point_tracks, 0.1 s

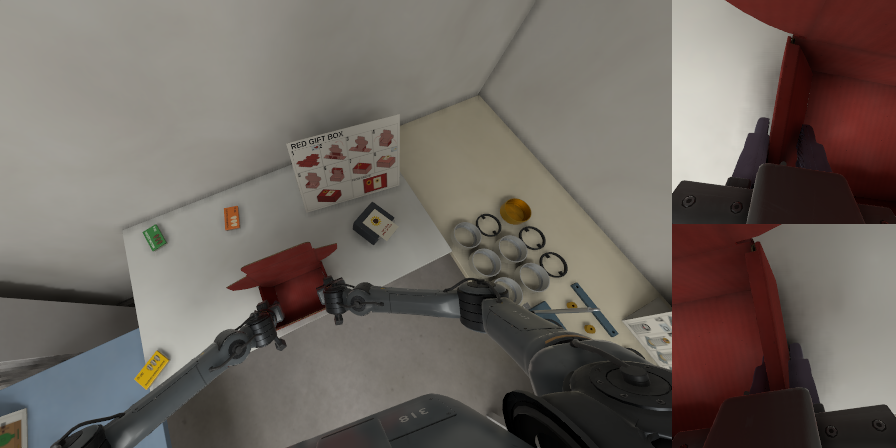R -25 222 925, -13 4 99, 92 -36 13, 13. L -225 290 873, -13 5 99, 92 -36 14, 31. Base. Camera 967, 0 -36 -93
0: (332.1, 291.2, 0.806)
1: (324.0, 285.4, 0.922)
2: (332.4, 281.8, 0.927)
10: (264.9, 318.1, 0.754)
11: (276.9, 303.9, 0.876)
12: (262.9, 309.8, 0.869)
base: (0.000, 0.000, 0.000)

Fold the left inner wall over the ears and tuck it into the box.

0: (332.0, 292.6, 0.807)
1: (324.2, 285.5, 0.923)
2: (330.9, 282.6, 0.927)
10: (262.9, 321.0, 0.760)
11: (274.3, 306.8, 0.882)
12: (262.0, 312.0, 0.876)
